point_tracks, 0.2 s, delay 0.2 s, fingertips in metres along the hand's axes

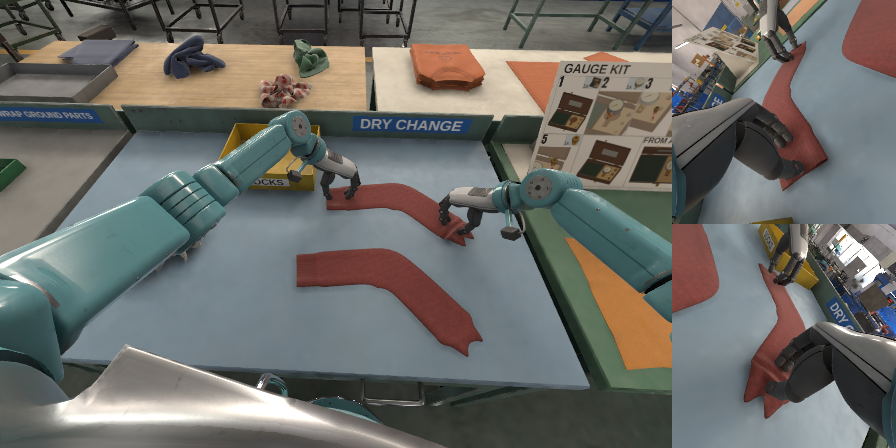R 280 0 665, -2 59 81, -67 -61 43, 26, tips 15 22 124, 21 62 125, 4 63 125. L 14 -77 722, 2 60 80, -99 12 -6, 32, tips 14 -16 125, 21 -63 125, 4 -63 125. Base. Head 15 53. Camera 1395, 0 -61 -80
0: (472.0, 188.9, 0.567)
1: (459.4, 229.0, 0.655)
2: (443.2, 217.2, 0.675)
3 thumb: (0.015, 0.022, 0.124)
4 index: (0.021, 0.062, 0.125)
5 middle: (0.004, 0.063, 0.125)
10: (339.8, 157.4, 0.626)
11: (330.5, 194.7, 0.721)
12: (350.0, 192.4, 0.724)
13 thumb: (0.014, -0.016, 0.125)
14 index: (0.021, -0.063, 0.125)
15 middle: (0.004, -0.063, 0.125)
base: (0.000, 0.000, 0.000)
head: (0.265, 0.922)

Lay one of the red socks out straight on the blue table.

0: (468.6, 189.4, 0.575)
1: (453.8, 227.0, 0.665)
2: (443.0, 219.1, 0.679)
3 thumb: (0.015, 0.028, 0.124)
4 index: (0.021, 0.054, 0.126)
5 middle: (0.004, 0.055, 0.125)
10: (342.1, 159.3, 0.632)
11: (336.7, 195.8, 0.726)
12: (348.4, 194.4, 0.728)
13 thumb: (0.015, -0.019, 0.125)
14 index: (0.021, -0.054, 0.126)
15 middle: (0.004, -0.055, 0.125)
head: (0.263, 0.923)
